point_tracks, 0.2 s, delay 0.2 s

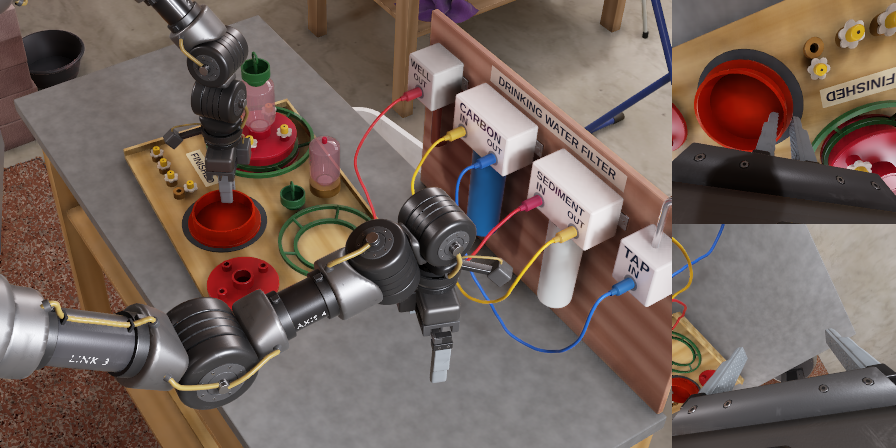R 121 152 1485, 0 71 70, 18 69 -70, 110. L -191 -59 1981, 0 71 70, 7 -70 71, 18. Camera 1388, 0 -71 -70
0: (431.4, 275.8, 1.401)
1: (414.6, 301.2, 1.531)
2: (438.2, 375.8, 1.440)
10: (221.9, 138.0, 1.897)
11: (228.4, 182.6, 1.995)
12: (225.4, 197.3, 1.968)

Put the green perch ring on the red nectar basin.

0: (431.4, 275.9, 1.401)
1: (414.6, 301.3, 1.531)
2: (438.2, 375.9, 1.440)
10: (223.6, 130.7, 1.878)
11: (230.4, 176.1, 1.976)
12: (226.7, 190.7, 1.949)
